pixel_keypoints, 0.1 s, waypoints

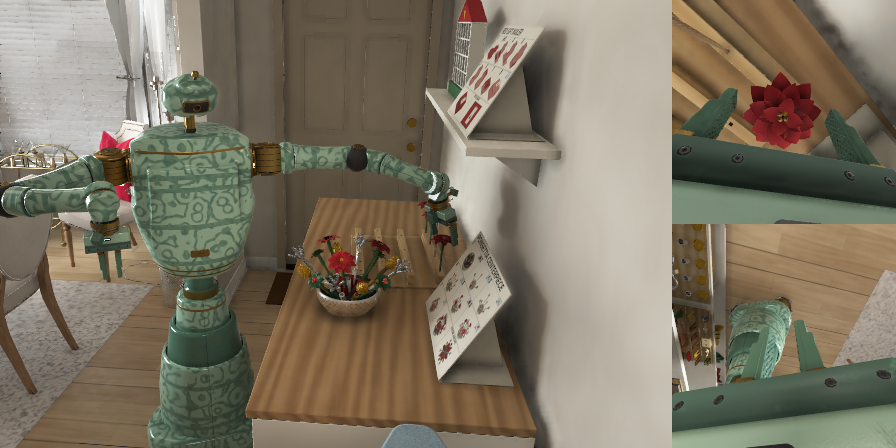R -597 132 1454, -1 94 35, -93 12 -34, 25. L 375 44 1884, 23 85 47, 48 32 -82, 100. Base. Camera 1691, 2 -94 -35

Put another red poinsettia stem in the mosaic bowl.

R271510500286570500268574500 L602478503618530503596514503 B500500500
